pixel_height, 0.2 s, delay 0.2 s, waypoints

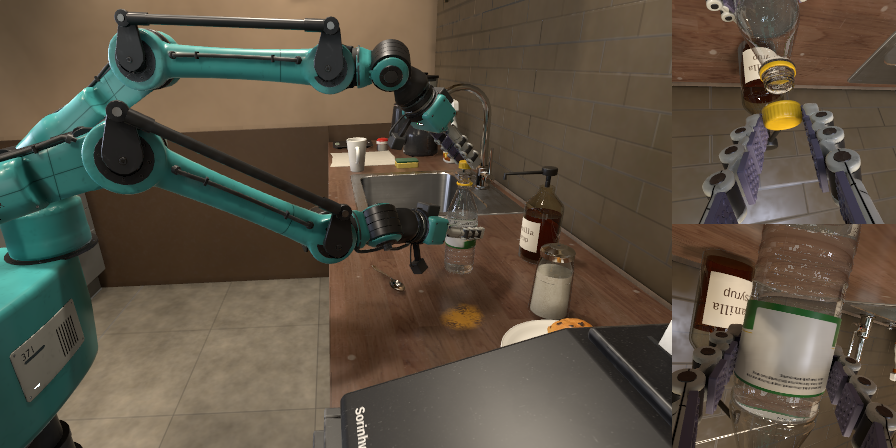R 261 350 839, 75 29 59, -62 0 79, 62. L 252 192 831, 63 71 32, -45 0 89, 30. Camera 447, -2 36 93, 100 4 0

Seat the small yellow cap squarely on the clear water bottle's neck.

R462227098499500500490 L462163240501501500471
